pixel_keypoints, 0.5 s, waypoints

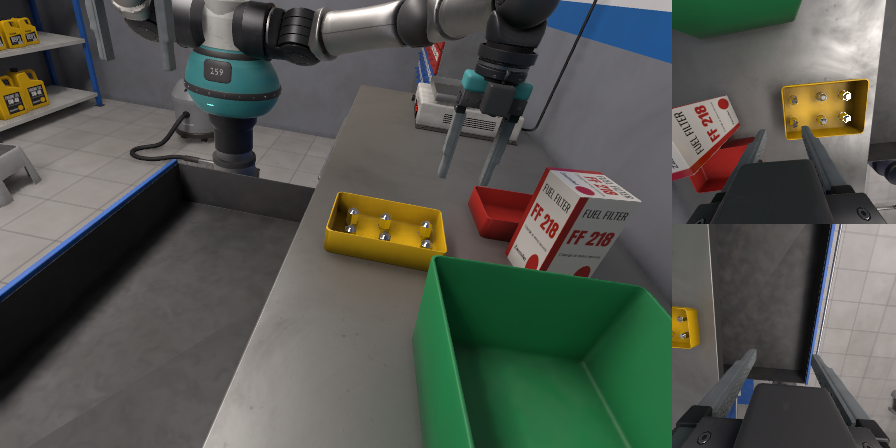R -274 -232 508, -12 82 56, -98 -19 6, 80. L 192 -77 551, -13 82 56, -98 -20 6, 50. Camera 533, 12 -82 -56

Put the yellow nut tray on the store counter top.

R284113500 L657302500
